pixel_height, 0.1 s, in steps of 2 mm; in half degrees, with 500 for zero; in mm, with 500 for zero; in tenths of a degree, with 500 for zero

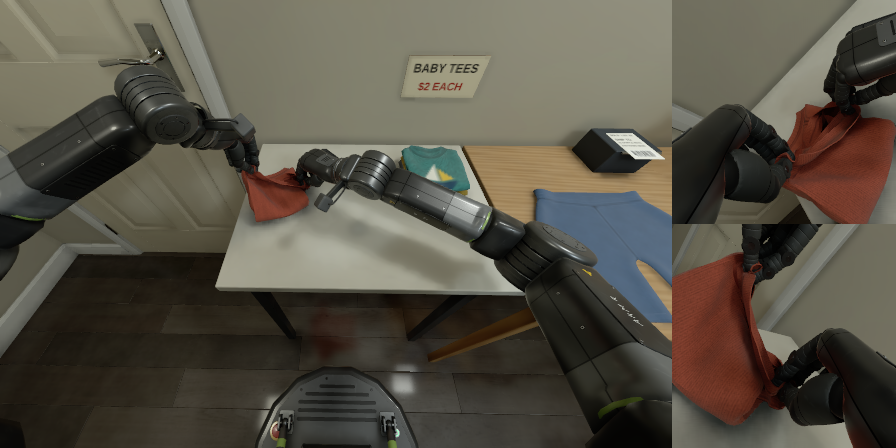R -77 424 443, -33 89 31, -65 -45 61, 0, tips 13 54 118, 22 53 125, 4 59 126, -13 50 122, -28 52 109. L -192 350 402, 0 100 0, -22 0 -98, 0, tips 15 -52 119, 19 -61 126, 4 -55 124, -13 -51 122, -28 -53 109. Base. Camera 1239, 0 81 59, 100 0 0

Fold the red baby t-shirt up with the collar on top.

R305181410498500498500t507522486i497480490m501487493r500500500l500500500 L249171444t505477485i501526489m501508496r500500500l500500500 B500500500
